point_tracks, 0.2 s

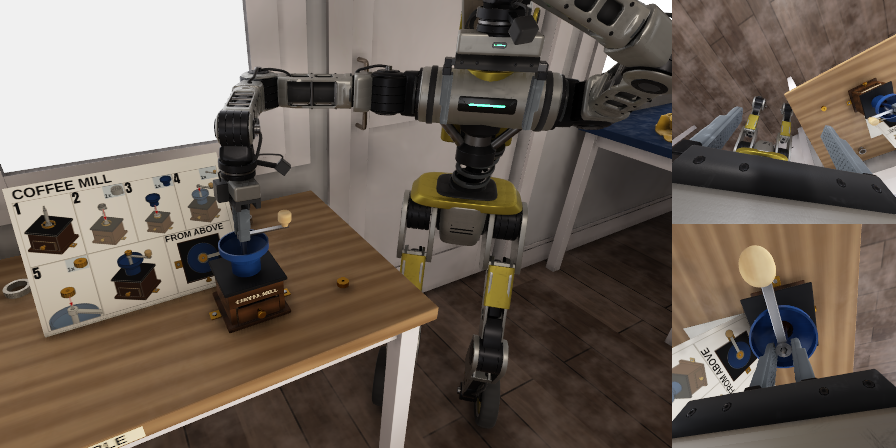R -186 15 867, -5 88 48, 47 44 -77, 21. L 227 -161 665, 0 86 50, -97 -12 20, 110. Base. Camera 637, 0 -86 -50
0: (237.4, 174.3, 0.809)
1: (238.0, 225.9, 0.883)
2: (244.3, 235.4, 0.851)
10: (499.1, 31.3, 0.604)
11: (440.4, 113.9, 0.678)
12: (529.4, 120.1, 0.652)
base: (0.000, 0.000, 0.000)

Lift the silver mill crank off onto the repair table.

0: (236.9, 174.1, 0.809)
1: (239.5, 228.1, 0.874)
2: (242.6, 232.7, 0.859)
10: (499.1, 31.3, 0.605)
11: (440.4, 113.9, 0.678)
12: (529.4, 120.0, 0.652)
